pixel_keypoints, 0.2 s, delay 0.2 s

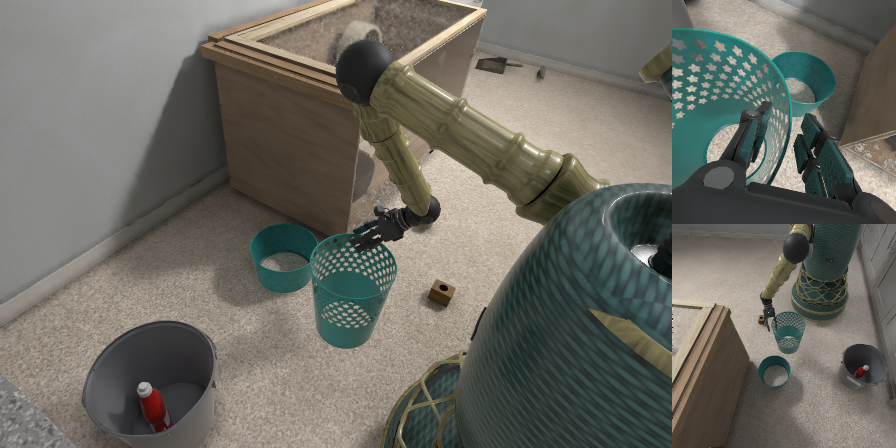R 76 47 1259, -75 39 54, 25 -58 77, 40. Camera 1161, 7 -74 -67

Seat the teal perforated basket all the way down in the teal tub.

R555499500522524513524519488
